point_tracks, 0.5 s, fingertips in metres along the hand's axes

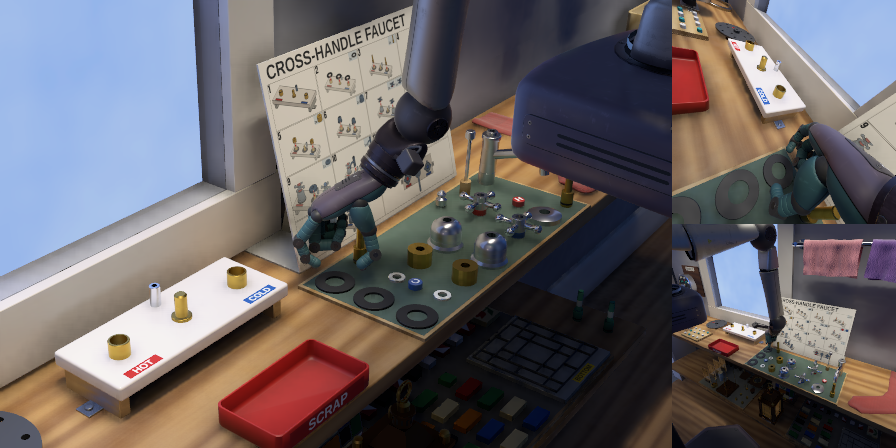R 3 59 1387, 0 95 30, -100 1 -4, 31, tips 15 14 114, 15 78 112, 6 44 73, -10 40 65, -22 39 59. Base. Camera 734, 1 -88 -47
0: (337.2, 181.6, 1.350)
1: (355.7, 265.8, 1.388)
2: (318.4, 266.4, 1.386)
3 thumb: (0.015, 0.014, 0.114)
4 index: (0.015, 0.078, 0.112)
5 middle: (0.006, 0.044, 0.073)
6 ring: (-0.010, 0.040, 0.065)
7 little: (-0.022, 0.039, 0.059)
base: (0.000, 0.000, 0.000)

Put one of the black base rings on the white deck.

0: (334.6, 187.3, 1.359)
1: (354.7, 270.8, 1.397)
2: (314.0, 271.4, 1.395)
3 thumb: (0.015, 0.012, 0.111)
4 index: (0.015, 0.082, 0.112)
5 middle: (0.006, 0.044, 0.074)
7 little: (-0.021, 0.039, 0.059)
